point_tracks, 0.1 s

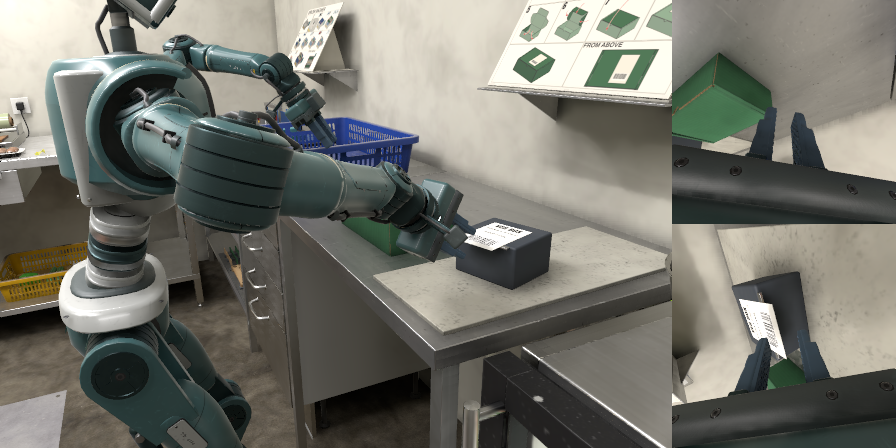R 202 27 829, 66 35 66, -41 91 -7, 31. L -16 -206 1270, 59 76 28, 34 -55 76, 18. Base. Camera 402, -4 -94 -33
0: (419.4, 213.2, 0.749)
1: (467.0, 225.6, 0.831)
2: (454.4, 254.6, 0.827)
10: (298.5, 99.3, 1.236)
11: (331.0, 136.1, 1.284)
12: (325.5, 142.8, 1.255)
base: (0.000, 0.000, 0.000)

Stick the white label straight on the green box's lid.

0: (430.8, 212.2, 0.764)
1: (477.0, 224.7, 0.844)
2: (464.5, 253.2, 0.841)
10: (298.8, 99.5, 1.237)
11: (331.3, 136.3, 1.285)
12: (325.8, 142.9, 1.255)
